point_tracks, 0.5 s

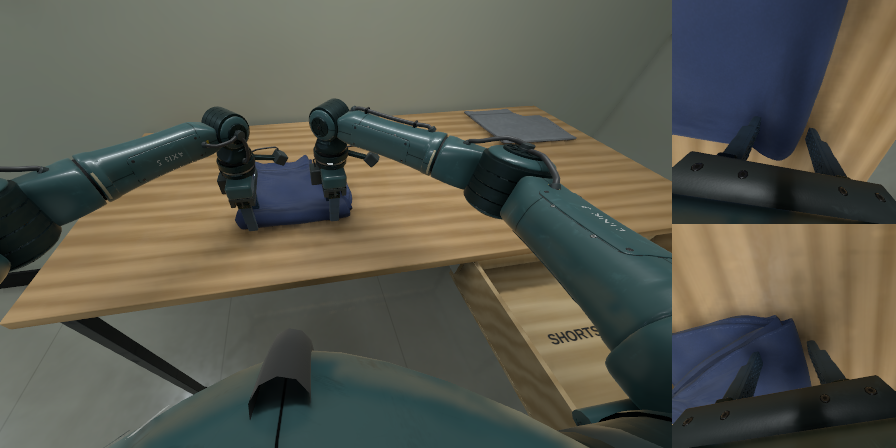R -10 -44 615, 1 70 72, 16 71 -69, 63. L -192 -22 594, 0 70 72, 16 71 -69, 63. Base. Head -9 46. Camera 1238, 0 -70 -72
0: (330.0, 161.4, 0.529)
1: (328.5, 194.0, 0.643)
2: (333.7, 216.5, 0.586)
10: (238.7, 170.3, 0.508)
11: (251.5, 226.5, 0.566)
12: (253.6, 202.1, 0.623)
base: (0.000, 0.000, 0.000)
head: (-0.152, 0.799)

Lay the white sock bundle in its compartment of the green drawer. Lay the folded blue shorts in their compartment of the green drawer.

0: (330.1, 164.6, 0.534)
1: (328.5, 196.4, 0.649)
2: (333.6, 218.9, 0.592)
10: (239.9, 173.5, 0.514)
11: (252.4, 228.8, 0.572)
12: (254.4, 204.4, 0.629)
head: (-0.151, 0.796)
